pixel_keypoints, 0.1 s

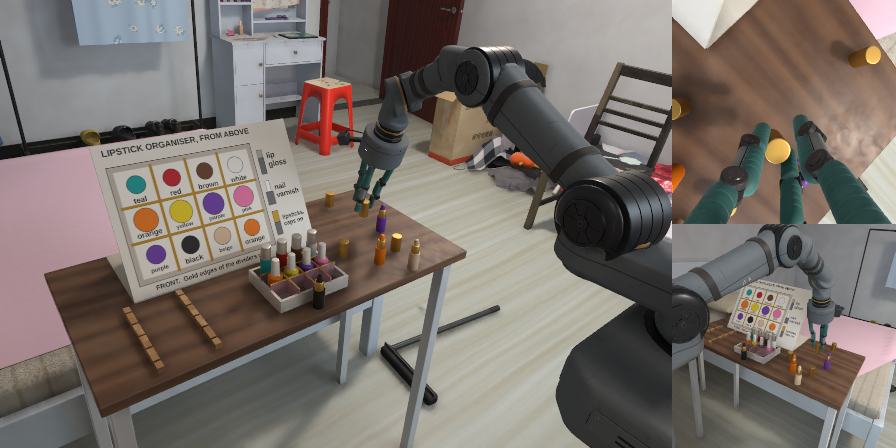R 63 -54 1191, -24 70 67, -55 -67 50, 28. Base. Camera 1375, 6 -87 -48

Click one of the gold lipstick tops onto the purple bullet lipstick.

R552387492543454494532438491 B500500500
